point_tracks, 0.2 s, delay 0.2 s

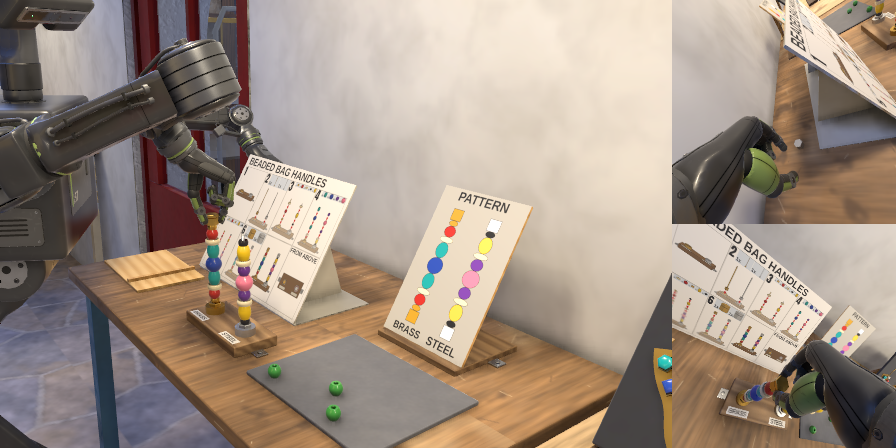R -233 -14 1236, -2 96 27, 89 -10 44, 7, tips 13 30 124, 16 61 126, 7 44 69, -10 40 61, -21 40 55. L -191 -72 1735, -5 98 21, -84 -15 51, 20, tips 15 -23 124, 15 -72 125, 6 -43 74, -10 -40 67, -22 -39 60. Base. Camera 547, 2 -96 -27
0: (210.0, 152.9, 1.204)
1: (205.0, 216.4, 1.231)
2: (218.7, 215.1, 1.242)
3: (0.013, 0.030, 0.124)
4: (0.016, 0.061, 0.126)
5: (0.007, 0.044, 0.069)
6: (-0.010, 0.040, 0.061)
7: (-0.021, 0.040, 0.055)
10: (264.7, 150.6, 1.711)
11: (257.4, 194.7, 1.746)
12: (269.2, 196.7, 1.725)
13: (0.015, -0.023, 0.124)
14: (0.015, -0.072, 0.125)
15: (0.006, -0.043, 0.074)
16: (-0.010, -0.040, 0.067)
17: (-0.022, -0.039, 0.060)
base: (0.000, 0.000, 0.000)

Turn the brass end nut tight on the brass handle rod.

0: (210.0, 152.4, 1.203)
1: (206.8, 215.0, 1.237)
2: (216.7, 215.9, 1.233)
3: (0.020, 0.065, 0.108)
4: (0.023, 0.027, 0.108)
5: (0.007, 0.044, 0.064)
6: (-0.010, 0.041, 0.057)
7: (-0.021, 0.040, 0.052)
10: (264.6, 150.6, 1.711)
11: (257.4, 194.8, 1.746)
12: (269.1, 196.8, 1.726)
13: (0.015, -0.024, 0.124)
14: (0.015, -0.071, 0.125)
16: (-0.010, -0.041, 0.066)
17: (-0.021, -0.040, 0.060)
